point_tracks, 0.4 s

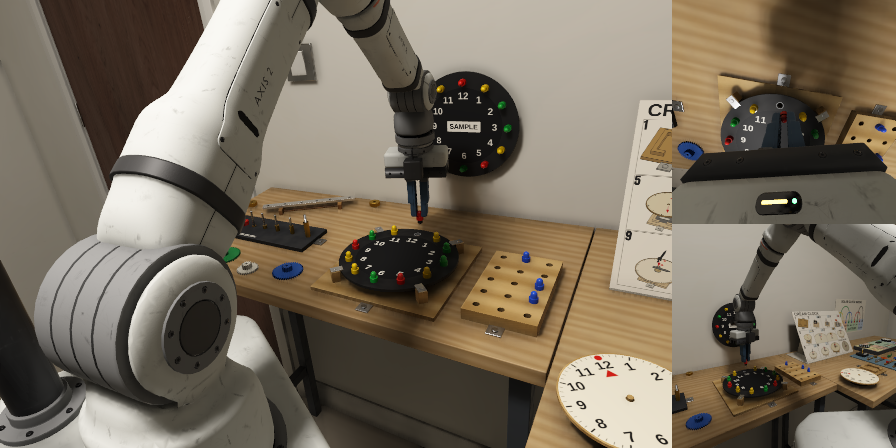R 161 -28 914, 13 89 43, 94 2 -33, 9. Base. Camera 475, -13 -89 -43
0: (414.6, 148.6, 0.863)
1: (411.0, 208.2, 0.919)
2: (425.8, 208.3, 0.910)
base: (0.000, 0.000, 0.000)

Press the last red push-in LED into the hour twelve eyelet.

0: (411.5, 154.2, 0.873)
1: (410.0, 212.8, 0.927)
2: (420.3, 212.9, 0.921)
